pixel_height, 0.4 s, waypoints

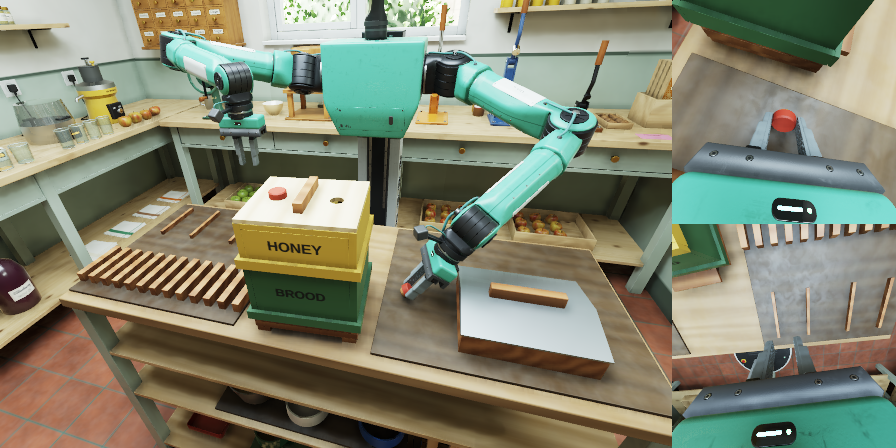R -252 325 877, 0 100 0, -98 0 21, 28. L 157 551 596, -55 83 5, 9 0 100, 34. Camera 587, -2 52 85, 100 4 0

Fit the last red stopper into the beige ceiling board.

R248159262500500500500 L410282051500500500466
